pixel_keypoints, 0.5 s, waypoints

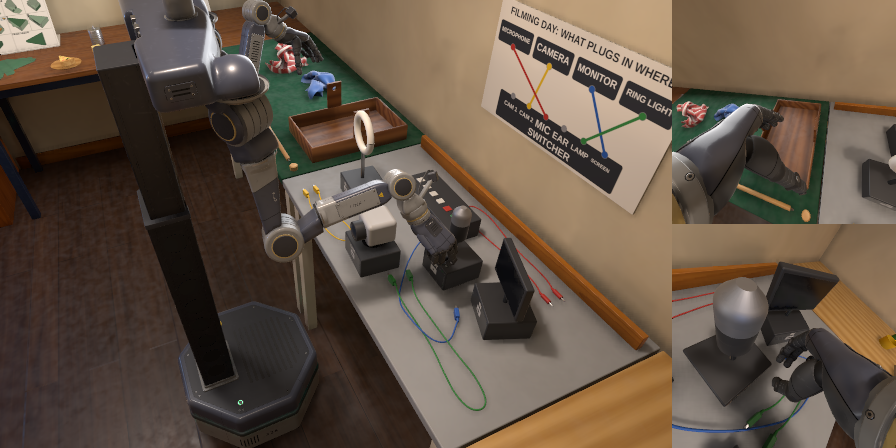R 265 83 1232, 11 64 76, 74 46 -50, 23, tips 15 28 124, 23 66 125, 6 66 125, -10 40 66, -22 39 60. L -86 -521 1562, 38 82 44, -51 58 -63, 96, tips 15 12 123, 21 -106 124, 4 -106 125, -13 -107 122, -28 -104 102. Base. Camera 1011, -1 -75 -67

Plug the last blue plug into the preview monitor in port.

R623584471607616475627624480t500500500i500500500m500500500r500500500l500500500 L458207500 B500500500
